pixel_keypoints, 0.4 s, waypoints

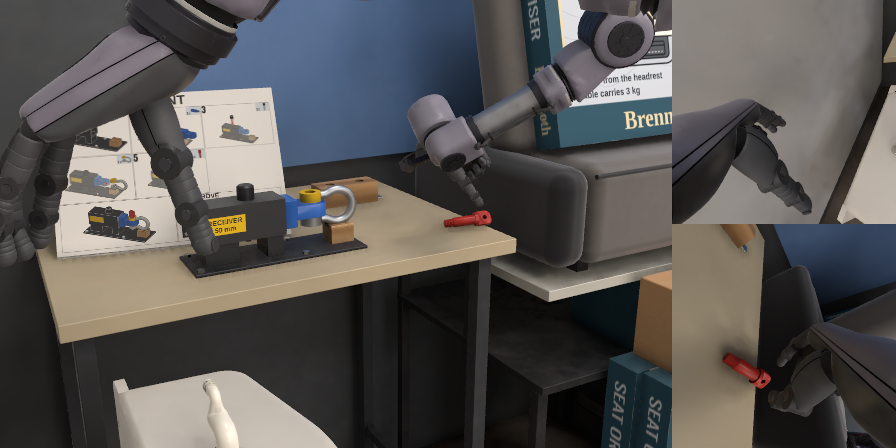R 268 -56 1396, 55 78 29, 9 -40 91, 22, tips 15 20 124, 23 72 126, 5 43 74, -11 40 66, -27 38 60. L -145 8 479, 2 96 29, 100 0 -9, 96, tips 15 12 123, 26 -105 124, 5 -106 125, -16 -106 122, -40 -102 103. Base. Camera 421, -2 -96 -29

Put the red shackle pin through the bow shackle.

R608390507639471508638460505t501502500i500496499m500500500r500500500l500500500 L259238499 B500500500
